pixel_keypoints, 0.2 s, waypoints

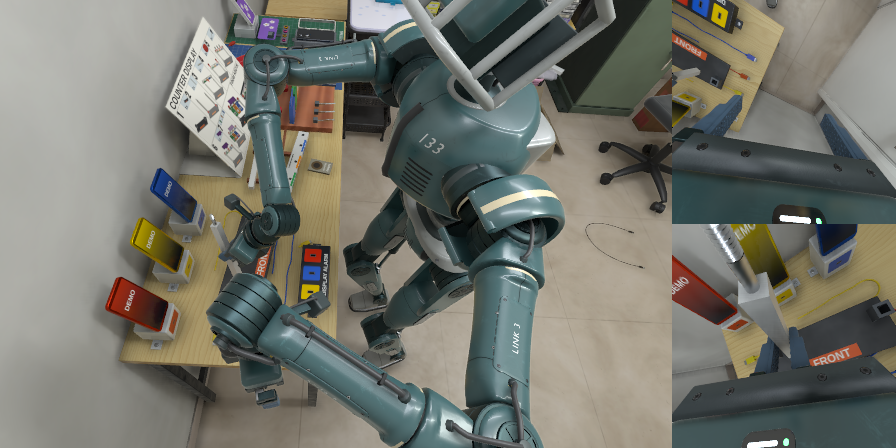R -248 64 863, -68 34 65, 28 -70 66, 15. L -105 204 569, -5 55 83, 23 82 -52, 110. Base. Camera 906, 6 -54 -84

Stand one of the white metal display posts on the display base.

R419543467384569467387557455 L420664500436769500424639500 B500500500
